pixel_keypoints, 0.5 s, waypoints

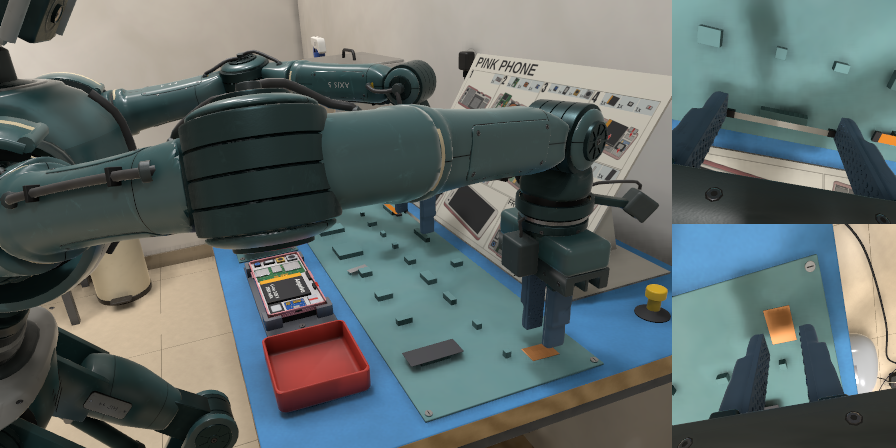R 222 110 549, 9 91 40, 26 37 -89, 25. L 126 -15 830, 9 91 41, -31 -36 88, 83. Base. Camera 376, -9 -91 -40

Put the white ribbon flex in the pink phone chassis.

R713499500 L473412359473512372492553363 B500500500
